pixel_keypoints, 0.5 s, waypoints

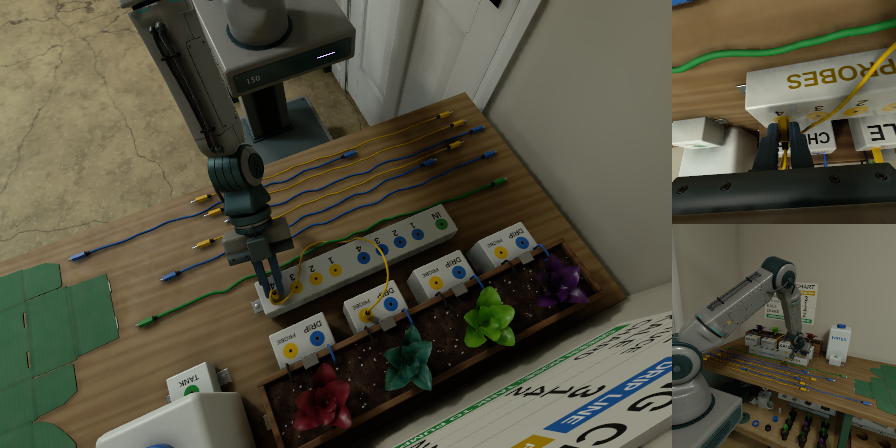R -113 117 659, 21 92 34, 95 -27 13, 11. Camera 714, 0 -42 -91

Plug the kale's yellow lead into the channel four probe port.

R418504499423600500451588504
